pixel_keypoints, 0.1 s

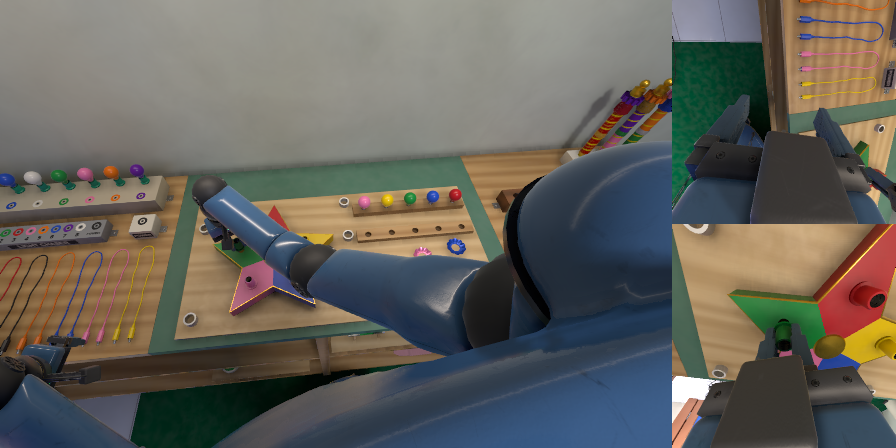R -279 54 870, 1 56 83, 87 -40 27, 22. L -536 286 602, -33 31 89, 14 -91 38, 94. Base. Camera 1617, 0 -56 -83

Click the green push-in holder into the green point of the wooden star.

R388490501396530503406523500 L194728500 B500500500
